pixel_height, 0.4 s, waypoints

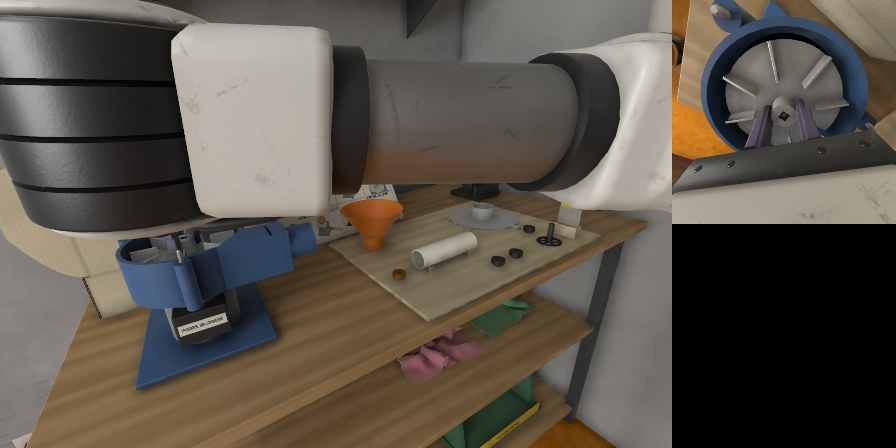R -267 189 460, 1 100 -1, 30 1 96, 31. Base. Camera 362, -3 36 93, 100 9 0

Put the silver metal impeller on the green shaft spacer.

R186250156500500500469 B500500500
